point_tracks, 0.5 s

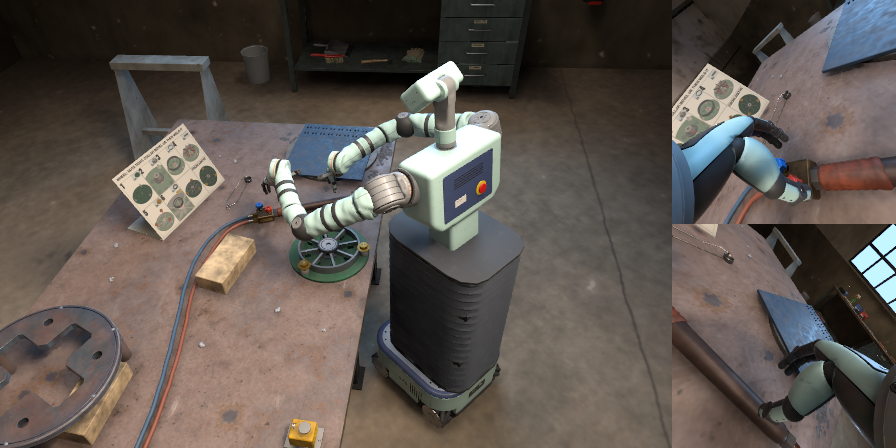R -13 -155 2062, 7 74 67, -24 -64 73, 50, tips 13 8 104, 20 70 105, 5 70 105. L -247 -114 2031, 7 74 66, 69 45 -57, 62, tips 12 -2 104, 20 -76 105, 5 -76 105. Base. Camera 1361, -7 -74 -67
0: (329.7, 160.0, 1.981)
1: (333.9, 189.7, 2.036)
2: (329.9, 179.6, 2.087)
3: (0.013, 0.008, 0.104)
4: (0.020, 0.070, 0.105)
5: (0.005, 0.070, 0.105)
10: (267.9, 169.5, 1.951)
11: (279.0, 198.5, 2.008)
12: (266.3, 189.9, 2.054)
13: (0.012, -0.002, 0.104)
14: (0.020, -0.076, 0.105)
15: (0.005, -0.076, 0.105)
base: (0.000, 0.000, 0.000)

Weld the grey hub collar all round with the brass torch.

0: (329.7, 160.0, 1.982)
1: (333.9, 189.7, 2.036)
2: (329.9, 179.5, 2.087)
3: (0.013, 0.007, 0.105)
10: (275.9, 168.7, 1.952)
11: (283.7, 199.1, 2.003)
12: (277.2, 187.6, 2.061)
14: (0.020, -0.077, 0.105)
15: (0.005, -0.077, 0.105)
